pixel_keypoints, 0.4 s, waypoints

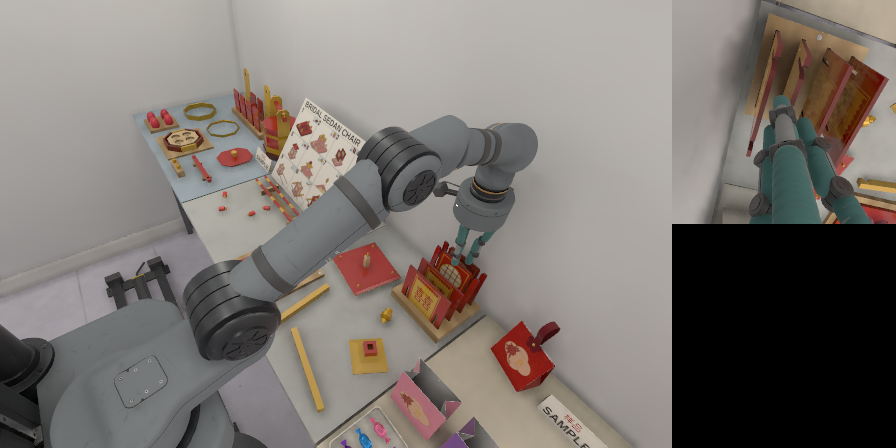R 287 75 782, 2 68 73, 8 73 -68, 22. Base. Camera 1505, 5 -72 -70

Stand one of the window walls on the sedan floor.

R631508520614548518620570519 B500500500
